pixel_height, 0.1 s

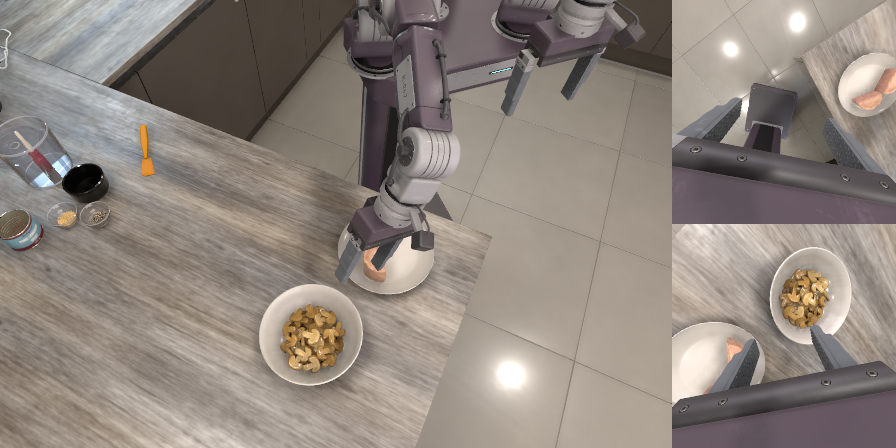R 36 701 350, -31 93 -18, -80 -36 -48, 70. L 350 548 601, 0 100 0, -95 0 -31, 110. Camera 869, -1 85 53, 100 1 0

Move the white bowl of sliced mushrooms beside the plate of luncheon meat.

done
